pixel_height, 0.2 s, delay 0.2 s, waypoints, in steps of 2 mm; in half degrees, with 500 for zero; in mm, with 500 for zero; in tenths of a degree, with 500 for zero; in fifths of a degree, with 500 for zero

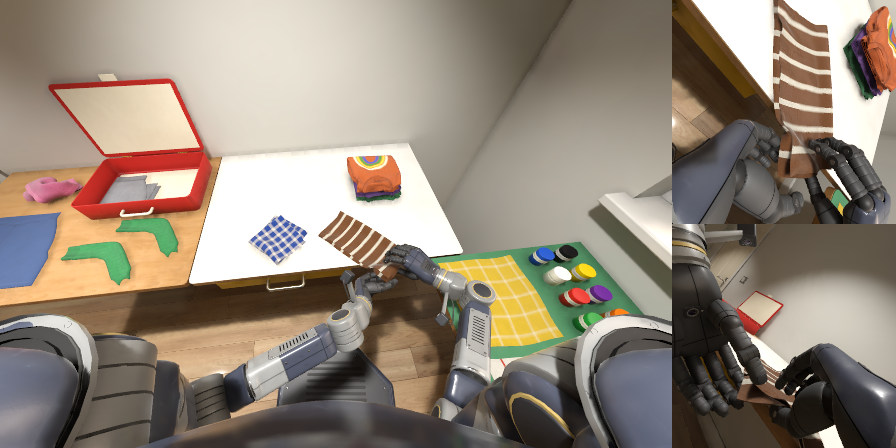R 169 640 305, -56 70 43, -56 -71 43, 18, tips 15 30 124, 21 63 125, 4 64 125, -13 64 122, -27 66 109. L 151 643 256, 89 22 41, 44 -69 -57, 46, tips 15 -16 124, 21 -78 125, 4 -77 125, -13 -78 122, -27 -80 110. Base. Head 0 54. Camera 1430, 0 81 58, 100 0 0

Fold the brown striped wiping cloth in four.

R389263395500500500497t500503500i500497500m500497500r500495500l500496500 L386278394500500500499t500501500m500500500r500500500l500500500 B500500500 E501500
